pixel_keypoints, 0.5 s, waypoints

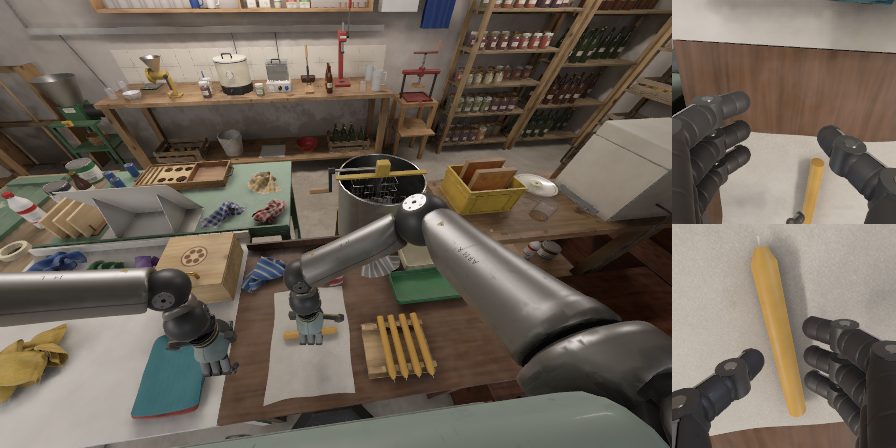R -72 335 717, 2 66 75, -1 75 -66, 29, tips 0 -24 145, 23 22 146, 0 22 146, -23 22 146. L -292 348 609, 0 69 73, -10 -72 68, 49, tips 0 34 145, 23 -33 147, 0 -33 147, -23 -33 147. Base. Camera 816, 0 -69 -73

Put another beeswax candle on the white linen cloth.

R501640472508646477498671479t500500500i500501500m500500500r500500500 L375668500395667504390714495t500500500i500500500m500500500r500500500 B500500500
